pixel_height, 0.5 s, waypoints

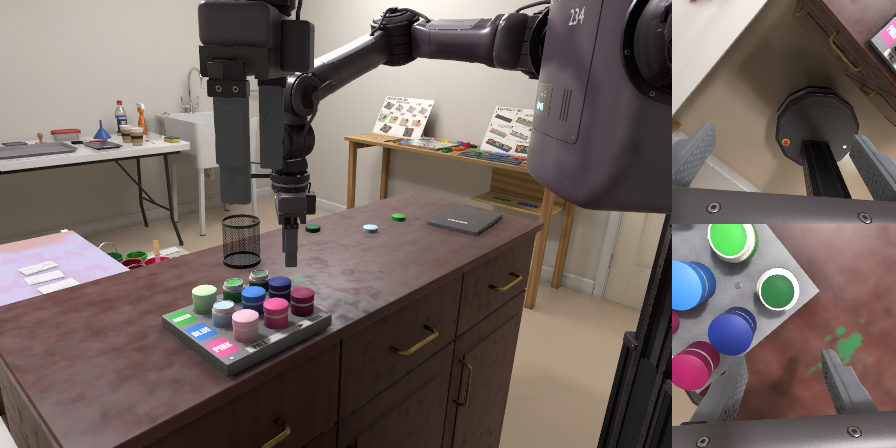R -74 338 830, 0 100 -1, -17 0 98, 60. L -63 87 394, 0 100 0, 8 0 100, 110. Base. Camera 429, 1 32 95, 100 -3 0

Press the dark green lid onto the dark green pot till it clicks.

R302226075500500500500 L256167342 B500500500
